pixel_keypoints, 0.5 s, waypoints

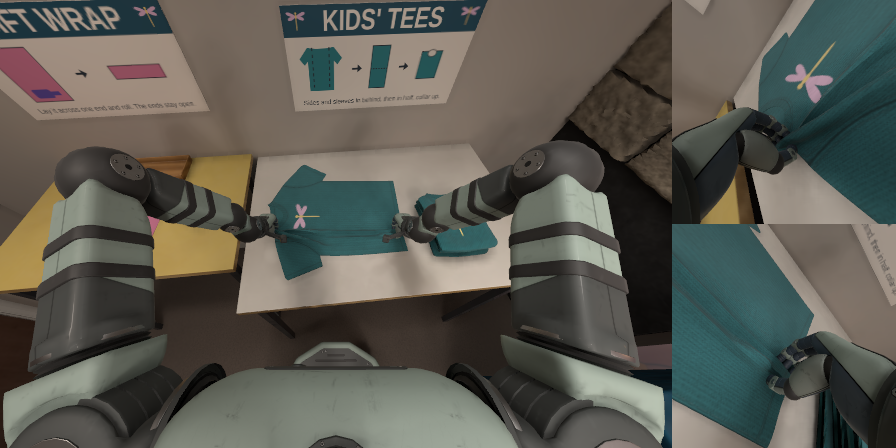R 208 29 780, -1 54 84, 1 -84 54, 20, tips 13 26 104, 18 59 105, 4 59 105, -10 56 102. L -216 31 780, 0 56 83, -1 83 -56, 10, tips 14 -35 100, 18 -56 104, 3 -59 104, -10 -61 102. Base. Head 0 56. Camera 678, 0 -56 -83

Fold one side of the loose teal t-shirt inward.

R568482502559522498558503506t500491501i500500500m500500500r500504500 L429482502437520498438505505t499506503i500502501m500504500r500508500 B500500500
